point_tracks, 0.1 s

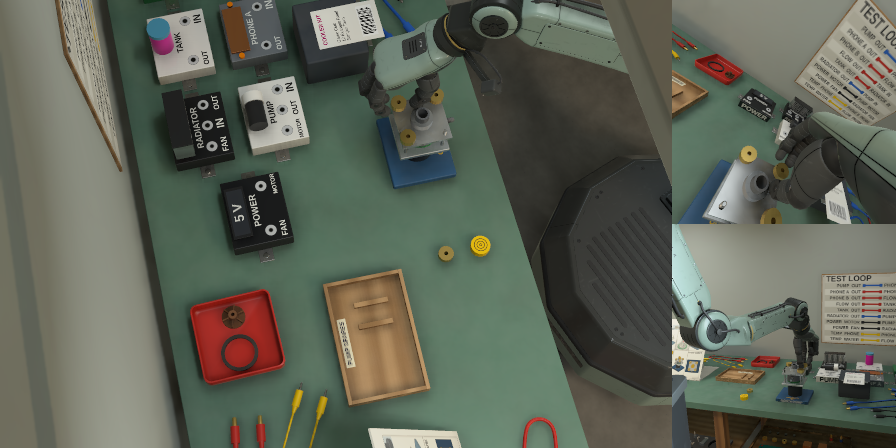R 102 -196 1627, -1 35 94, -100 7 -3, 30, tips 19 31 149, 31 81 150, 8 81 150, -14 48 79. Base. Camera 1591, 1 -35 -94
0: (404.1, 62.8, 1.514)
1: (414.6, 99.3, 1.627)
2: (383.2, 101.3, 1.626)
3: (0.019, 0.031, 0.149)
4: (0.031, 0.081, 0.150)
5: (0.008, 0.081, 0.150)
6: (-0.014, 0.048, 0.079)
base: (0.000, 0.000, 0.000)

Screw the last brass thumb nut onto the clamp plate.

0: (404.5, 59.4, 1.505)
1: (415.0, 96.3, 1.618)
2: (383.5, 98.4, 1.616)
5: (0.008, 0.081, 0.149)
6: (-0.014, 0.048, 0.080)
